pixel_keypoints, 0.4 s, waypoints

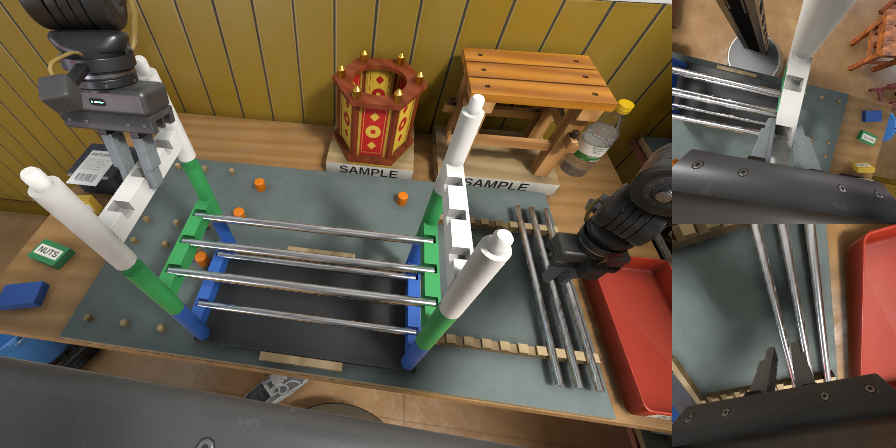R 449 107 661, 0 58 81, 99 11 -8, 20. L -263 -64 441, -4 79 61, -99 -11 8, 24. Base. Head 9 54. Camera 716, 0 -58 -81

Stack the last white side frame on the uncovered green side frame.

R755531500 L283314547307443537320445542
